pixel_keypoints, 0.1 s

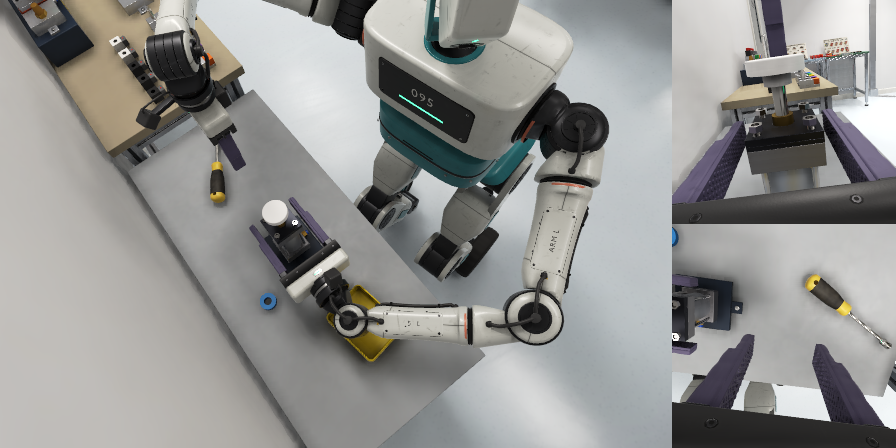R -211 -145 891, 9 37 92, -60 -72 35, 66. L -122 -12 917, -60 -73 34, 80 -58 15, 84. Base. Camera 961, -9 -37 -92

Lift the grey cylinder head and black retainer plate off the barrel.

R371334500 L473557498453474496424504501
